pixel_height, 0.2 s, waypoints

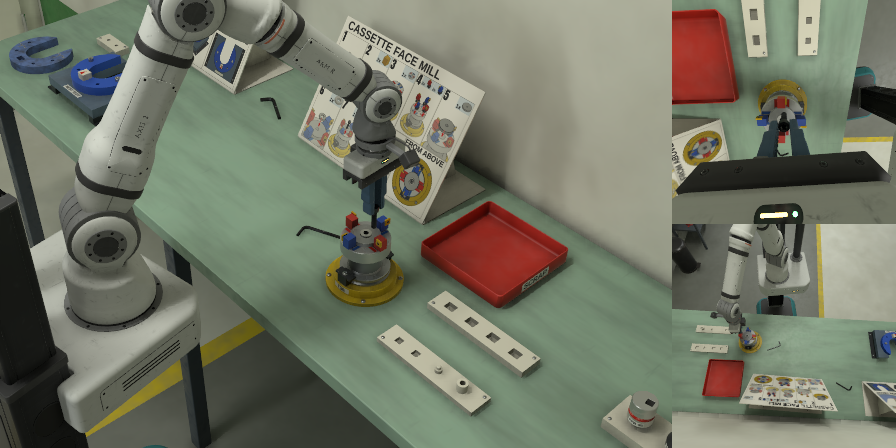R 75 1051 1335, 2 100 -1, -71 0 -70, 16. Camera 1255, 0 64 77, 100 -1 0

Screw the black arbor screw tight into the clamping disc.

R367202192499498500484
